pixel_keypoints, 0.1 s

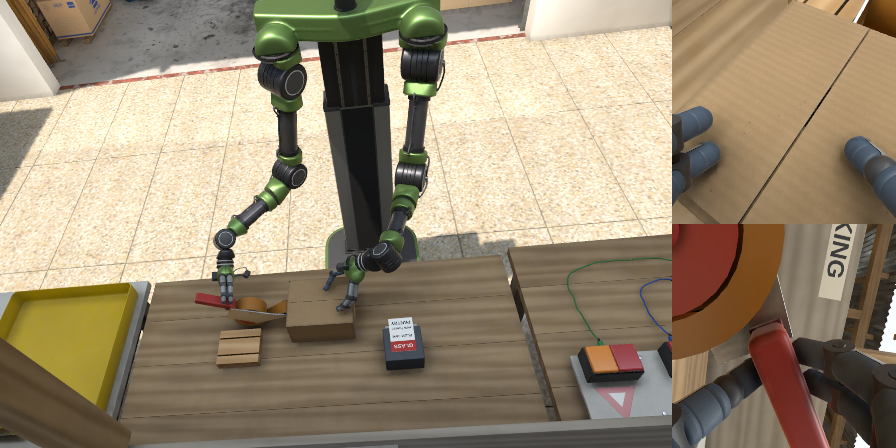R -359 259 1609, 20 68 -71, 14 -74 -66, 17, tips 0 -19 144, 12 12 145, -12 17 147. L -6 235 1586, -56 79 27, -49 -57 66, 79, tips 0 47 146, 12 -51 147, -12 -47 146. Base. Camera 2273, -12 -64 -76

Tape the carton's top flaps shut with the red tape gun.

R389571492390614489390609495t500524489i500484493m500478491 L518565503490591506506625502t500506500i500500500m500496500 B500500500
